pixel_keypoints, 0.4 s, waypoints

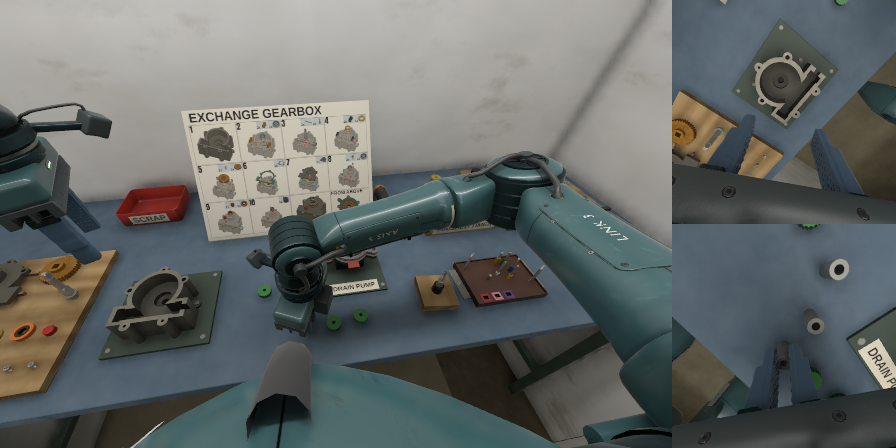R -52 177 476, 0 72 70, 28 -67 69, 12. L -340 19 358, 0 70 71, 55 59 -59, 58. Base. Head -9 45. Camera 1352, 0 -71 -70

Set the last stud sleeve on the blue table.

R464584488464664469476620508 L175404501
